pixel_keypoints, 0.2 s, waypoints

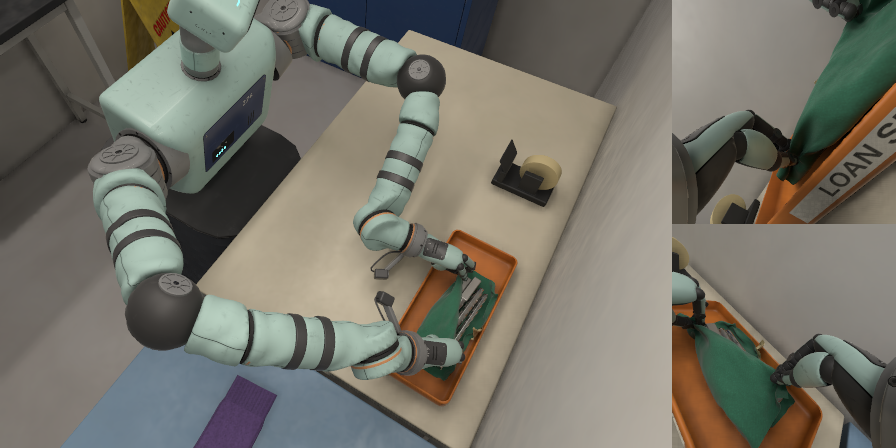R 186 214 833, 21 22 95, 97 9 -24, 0, tips 9 41 104, 17 37 104, 1 43 108. L 249 95 934, 60 43 67, -73 -5 68, 0, tips 12 -33 105, 21 -40 105, 3 -39 106. Base. Camera 883, -1 -52 -85

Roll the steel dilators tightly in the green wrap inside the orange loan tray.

R606686500t505515494i499491496m503489494 L601536497623572500634574496t503480492i495511496m501507496 B500500500
